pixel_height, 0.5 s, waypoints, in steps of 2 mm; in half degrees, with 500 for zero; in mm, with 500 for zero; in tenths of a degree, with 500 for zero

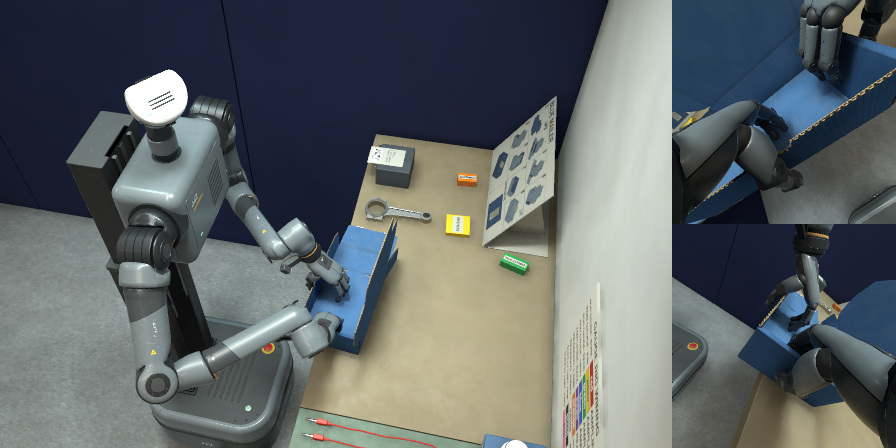R -72 1568 908, 2 100 4, 32 -5 95, 18, tips 18 43 121, 26 77 124, 6 78 124, -15 77 121. L -69 1583 1071, -12 99 3, -94 -13 31, 65, tips 17 -6 123, 27 -89 125, 6 -85 124, -16 -82 121. Base. Camera 2406, -2 77 64, 100 2 0

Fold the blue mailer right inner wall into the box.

R322338419501500500484t502517492i499485497m500494499r500498500 L323292408502500503499t500499500i500501500m500500500r500500500 B500500500
